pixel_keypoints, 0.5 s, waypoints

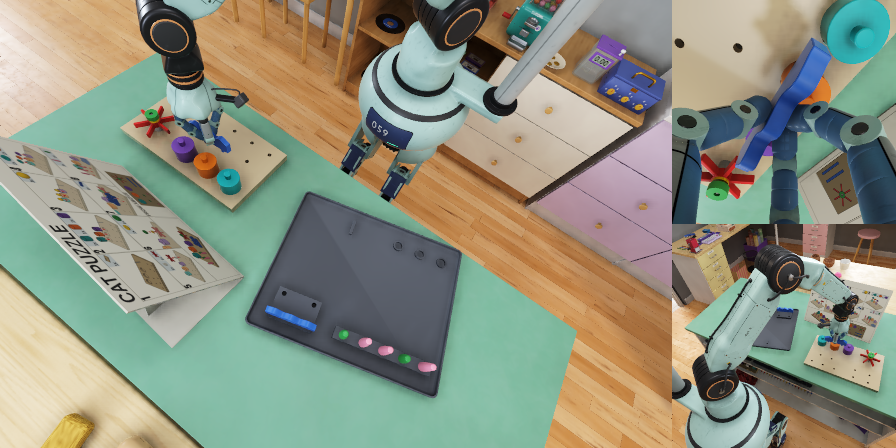R -288 -197 667, -15 41 90, -50 75 -43, 7, tips 0 -18 146, 6 5 145, -7 5 144. Base. Camera 688, 14 -41 -90

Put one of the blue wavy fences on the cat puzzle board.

R331249608352312588345319594t500512495i494489494m503493497 B500500500
